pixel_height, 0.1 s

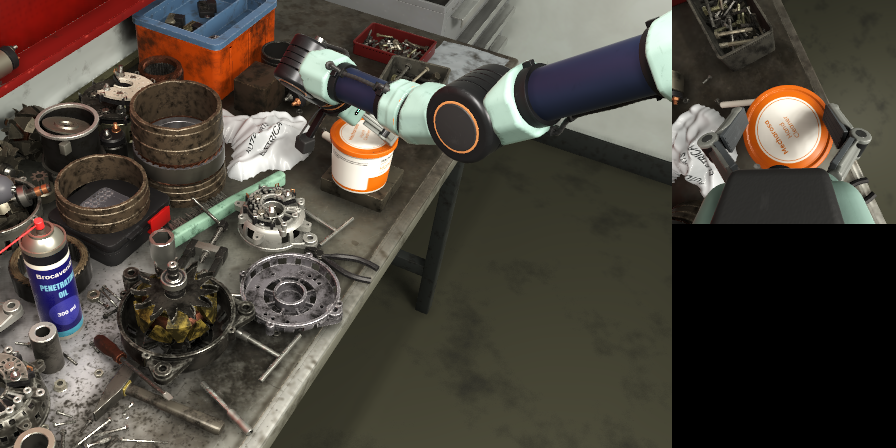R 117 770 1107, 51 73 46, 68 0 -74, 96. Base. Camera 900, 5 67 74, 100 -7 0

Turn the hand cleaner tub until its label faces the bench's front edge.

R372126127501517501500 B500500500
